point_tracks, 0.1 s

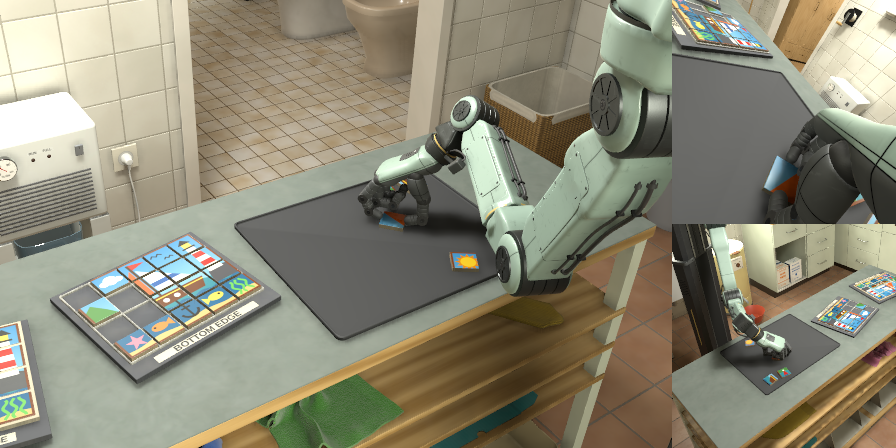R 112 -4 1568, -7 88 47, -96 -19 20, 25, tips 22 25 130, 22 86 131, 7 53 90, -14 48 80. Base. Camera 891, 4 -82 -57
0: (398.9, 165.2, 1.512)
1: (403.3, 223.4, 1.564)
2: (380.9, 219.0, 1.573)
3: (0.022, 0.025, 0.130)
4: (0.022, 0.086, 0.131)
5: (0.007, 0.053, 0.090)
6: (-0.014, 0.048, 0.080)
base: (0.000, 0.000, 0.000)

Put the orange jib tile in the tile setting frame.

0: (398.9, 164.7, 1.512)
1: (399.6, 222.2, 1.565)
2: (384.6, 219.4, 1.571)
3: (0.023, 0.029, 0.128)
4: (0.023, 0.081, 0.129)
5: (0.008, 0.052, 0.087)
6: (-0.014, 0.049, 0.078)
